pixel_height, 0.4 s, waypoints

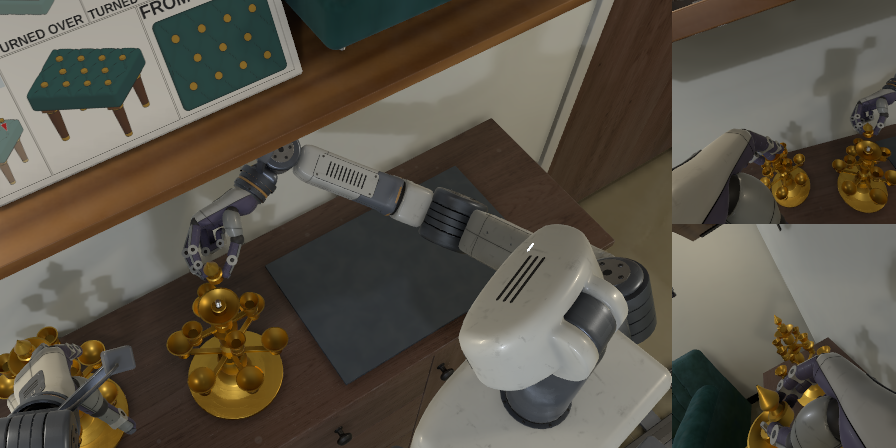R -183 1035 617, 4 42 -91, -100 0 -5, 19, tips 15 31 124, 24 63 125, 6 67 125, -10 43 56, -22 42 51. L -269 830 335, 25 94 24, 68 0 -73, 96, tips 15 12 123, 21 -106 124, 4 -106 125, -13 -107 122, -28 -104 102. Base. Camera 1351, 1 83 56, 100 -1 0

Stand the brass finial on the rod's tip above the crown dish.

R203271316487500510485t500516495i499494498m500489496r500500500l500500500 L096388521 B500500500
